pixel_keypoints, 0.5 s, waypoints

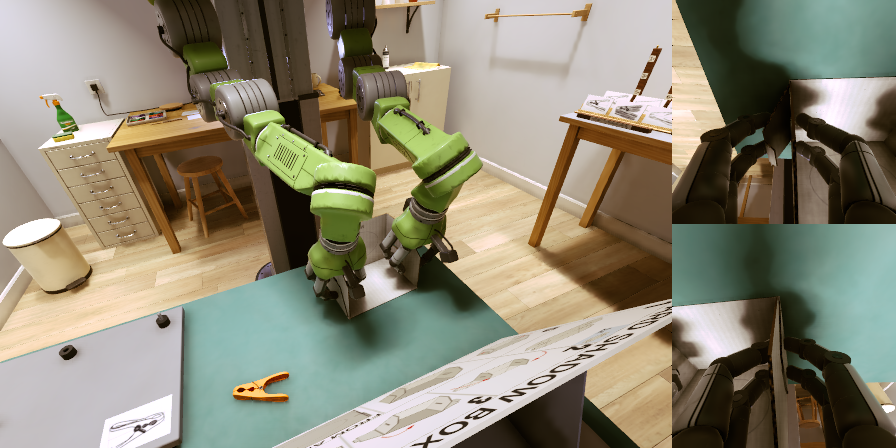R -4 117 595, -5 62 78, -92 27 -28, 0, tips 18 -9 144, 18 6 145, -18 8 144, -18 -7 146. L 145 71 640, -5 62 78, -92 28 -28, 25, tips 18 20 147, 18 -21 147, -18 -22 147, -18 21 146. Base. Camera 467, -7 -82 -56

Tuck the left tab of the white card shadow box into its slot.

R501538500t500508496i500481490m500484493r500521489 L580498495559555499571549492t500490500i500509500m500509500r500491500 B500500500
